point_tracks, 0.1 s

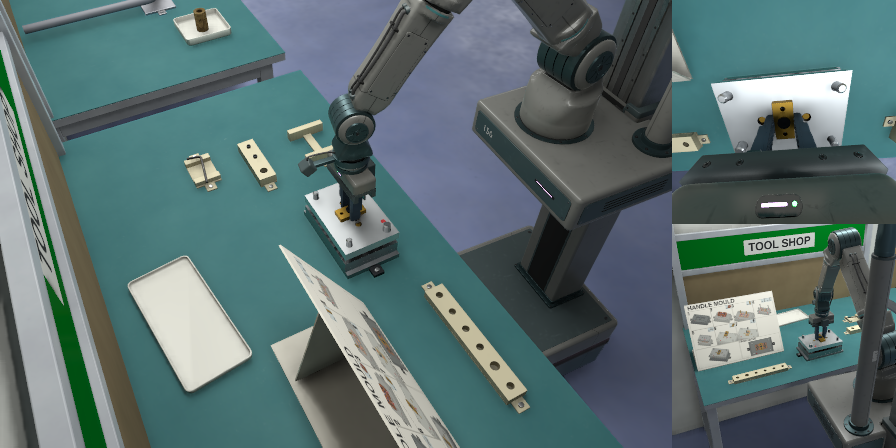R 29 -31 1179, 1 67 74, -46 -66 60, 27. Base. Camera 943, -1 -66 -75
0: (350.1, 163.0, 1.090)
1: (355.2, 215.2, 1.165)
2: (343.9, 200.1, 1.193)
base: (0.000, 0.000, 0.000)

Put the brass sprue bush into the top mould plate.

0: (350.3, 164.5, 1.092)
1: (352.3, 211.9, 1.176)
2: (347.6, 205.5, 1.188)
